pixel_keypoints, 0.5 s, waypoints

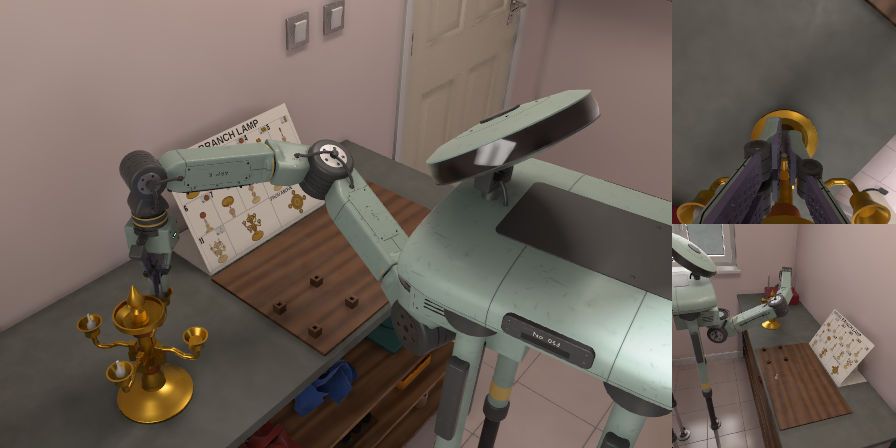R -345 115 1318, -3 82 57, 99 10 -10, 4. Base. Camera 1903, 2 -81 -59

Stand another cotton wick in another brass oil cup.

R317512500316585500334588499 B500500500
